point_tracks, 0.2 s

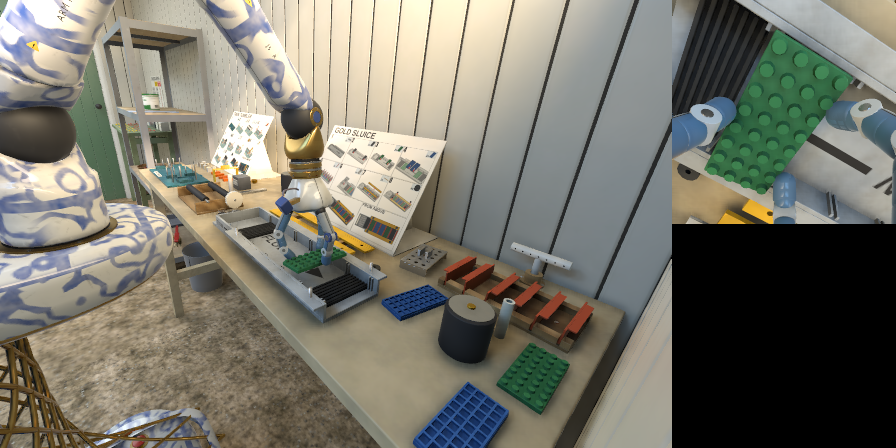R -48 55 609, 4 96 28, -64 -19 75, 67, tips 0 -45 147, 35 20 146, -34 20 146. Base. Camera 348, 4 -92 -38
0: (306.7, 191.1, 0.575)
1: (324.4, 256.8, 0.576)
2: (298.9, 245.3, 0.642)
3: (0.000, -0.045, 0.147)
4: (0.035, 0.020, 0.146)
5: (-0.034, 0.020, 0.146)
base: (0.000, 0.000, 0.000)

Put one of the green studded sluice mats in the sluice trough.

0: (307.2, 192.5, 0.578)
1: (322.3, 256.6, 0.585)
2: (301.4, 247.1, 0.639)
3: (0.000, -0.034, 0.145)
4: (0.031, 0.013, 0.145)
5: (-0.032, 0.014, 0.145)
